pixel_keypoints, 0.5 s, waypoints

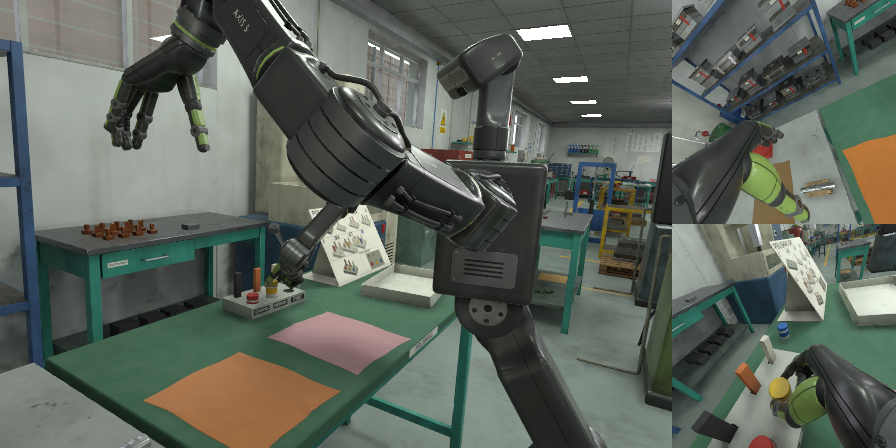R -191 175 1303, -66 59 46, 53 -6 85, 17, tips 15 25 124, 15 69 125, 6 45 63, -10 43 56, -22 42 51. L -239 -115 609, -4 99 16, 95 9 -30, 96, tips 15 12 123, 21 -106 124, 4 -106 125, -13 -107 122, -28 -104 102. Base. Camera 472, 5 -99 -16

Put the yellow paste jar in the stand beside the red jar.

R461556501434589506438587496t502519495i503481494m500500500r500499501l501499501 L329244500366379500298375500 B500500500
